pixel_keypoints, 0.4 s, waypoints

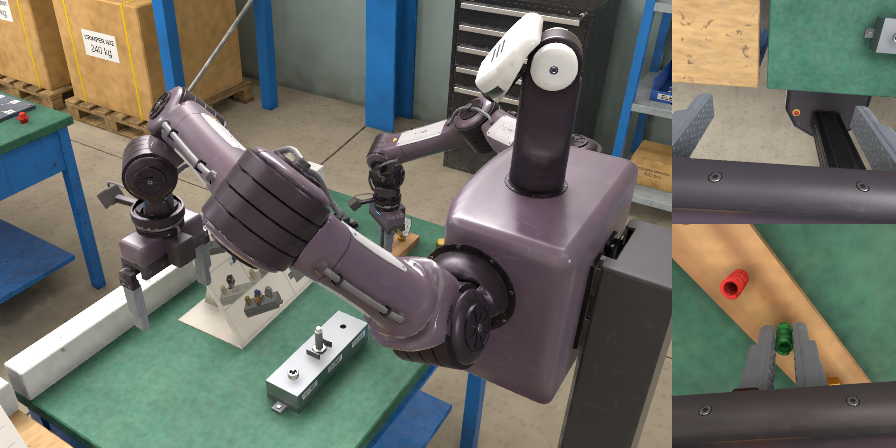R 128 57 1785, 2 84 54, -39 -49 78, 13. L -231 104 991, 2 84 54, 57 -45 68, 110. Base. Camera 1064, -2 -84 -54

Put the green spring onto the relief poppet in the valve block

R547438473547504475543496472 L325502499370574500303645500 B500500500
